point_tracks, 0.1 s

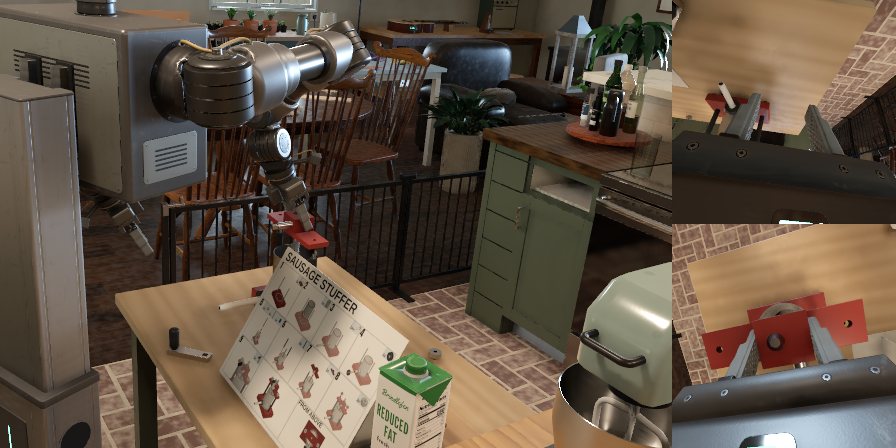R -84 -9 1693, 29 79 54, 51 34 -79, 56. L -447 47 1685, 39 76 52, -43 -35 83, 56. Base. Camera 852, 7 -93 -36
0: (282.1, 176.9, 1.628)
1: (291.7, 213.8, 1.722)
2: (307.0, 224.8, 1.663)
10: (114.7, 203.4, 1.623)
11: (139.9, 237.4, 1.716)
12: (146.5, 249.5, 1.653)
base: (0.000, 0.000, 0.000)

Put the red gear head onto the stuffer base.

0: (281.9, 177.1, 1.627)
1: (292.5, 214.7, 1.718)
2: (305.8, 224.3, 1.666)
10: (114.6, 203.4, 1.622)
11: (139.8, 237.4, 1.716)
12: (146.4, 249.4, 1.653)
